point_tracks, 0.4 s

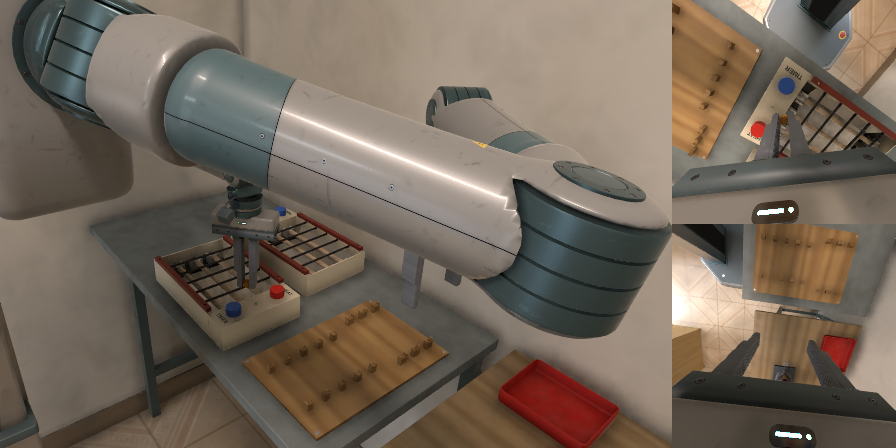R 144 93 774, -5 89 45, 76 -26 60, 88. L -191 122 1118, -6 89 45, -99 -12 10, 15. Base. Camera 725, 5 -89 -45
0: (443.2, 213.0, 0.720)
1: (406.9, 298.0, 0.741)
2: (454.2, 274.0, 0.806)
10: (245.2, 230.5, 1.064)
11: (238.3, 278.6, 1.120)
12: (254.0, 280.8, 1.117)
base: (0.000, 0.000, 0.000)

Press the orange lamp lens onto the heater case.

0: (443.0, 212.9, 0.720)
1: (406.7, 297.9, 0.742)
2: (454.0, 273.9, 0.806)
10: (254.4, 240.9, 1.054)
11: (250.7, 289.4, 1.110)
12: (259.7, 290.6, 1.107)
